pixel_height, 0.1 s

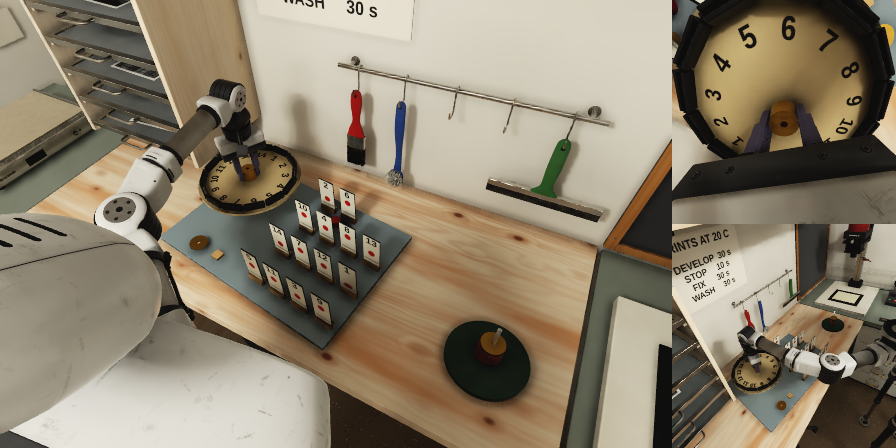R -265 705 836, 0 100 1, -87 0 -50, 33. Base. Camera 844, -4 74 67, 100 5 0

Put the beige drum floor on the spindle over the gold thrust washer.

R255163184500503500467 B500500500
